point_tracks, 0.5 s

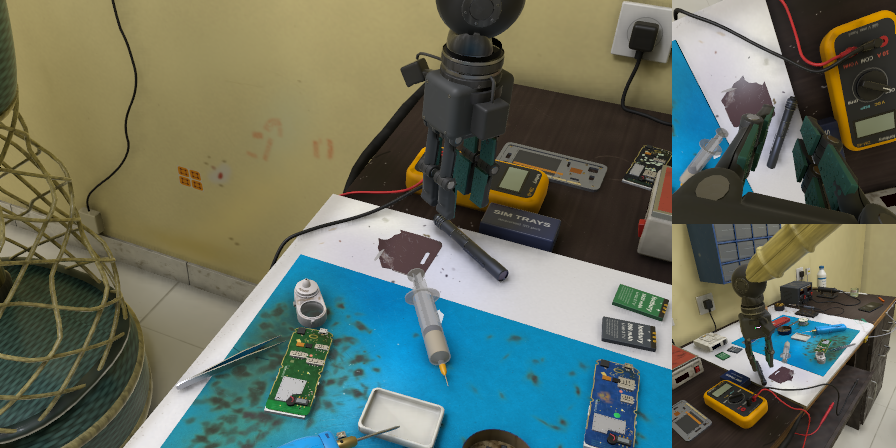R 139 -40 862, -1 80 60, 87 -30 40, 35. Camera 570, 0 -80 -60
0: (466.6, 95.1, 0.790)
1: (435.4, 195.3, 0.851)
2: (473.8, 182.1, 0.874)

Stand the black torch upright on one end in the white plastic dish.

0: (464.4, 136.1, 0.822)
1: (434.5, 230.0, 0.883)
2: (471.7, 216.3, 0.905)
